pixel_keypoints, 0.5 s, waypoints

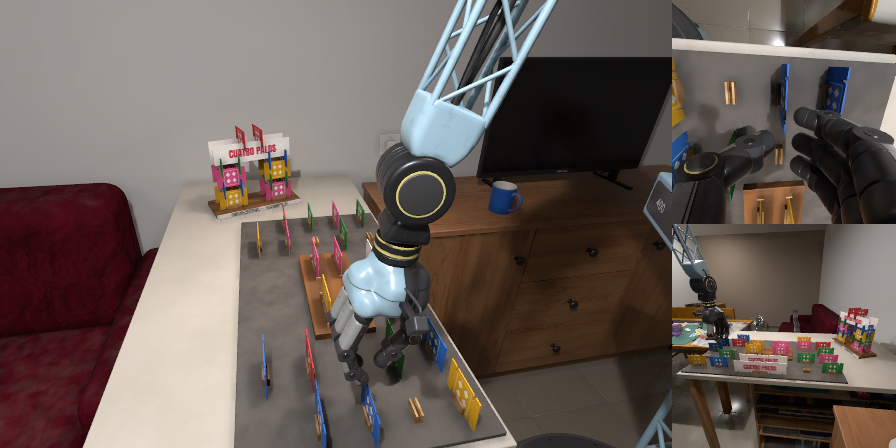R 50 196 578, -15 89 44, -97 -4 -24, 16, tips 0 -21 176, 30 18 178, 0 19 179, -30 19 178. Base. Camera 552, 2 -88 -47

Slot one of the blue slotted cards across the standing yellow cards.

R553637446547735451523736451t500500500i500500500m500500500r500500500 B500500500
